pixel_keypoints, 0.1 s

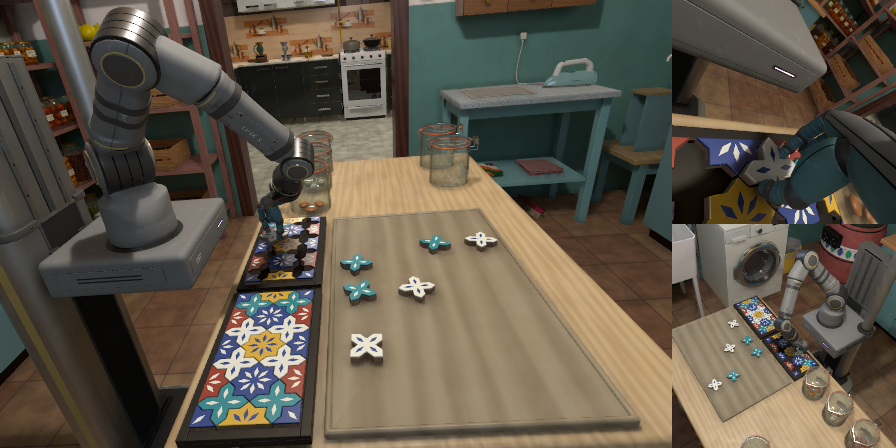R -141 20 899, 8 89 45, -69 -28 67, 16, tips 13 20 104, 13 59 105, 6 38 53. Base. Camera 1223, -8 -89 -44

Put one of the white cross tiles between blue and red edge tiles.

R429438500440513505435509495t500501500i500499500m500500500 B500500500
